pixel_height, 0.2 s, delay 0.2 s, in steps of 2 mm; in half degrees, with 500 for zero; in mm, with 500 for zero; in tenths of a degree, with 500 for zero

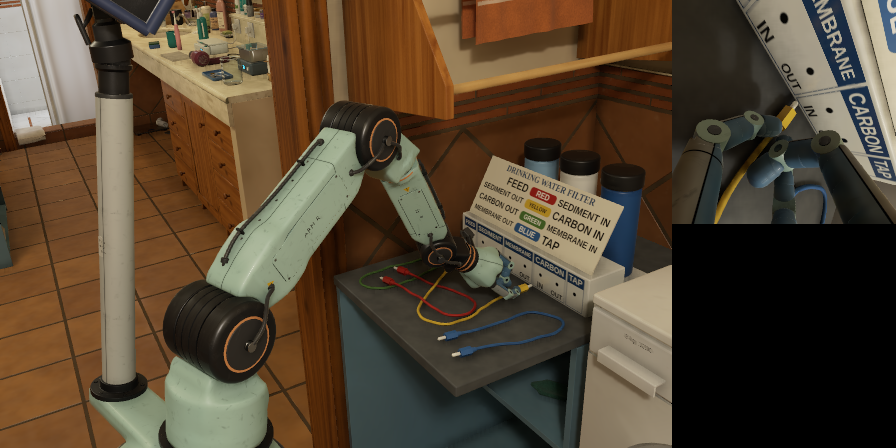R 330 738 1277, 71 61 35, 66 -39 -64, 16, tips 0 -11 140, -17 -10 105, -15 9 147. Base. Camera 1487, -3 41 91, 100 7 0

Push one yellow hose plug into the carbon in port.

R513288366500500500499t500500500i500500500m500500500
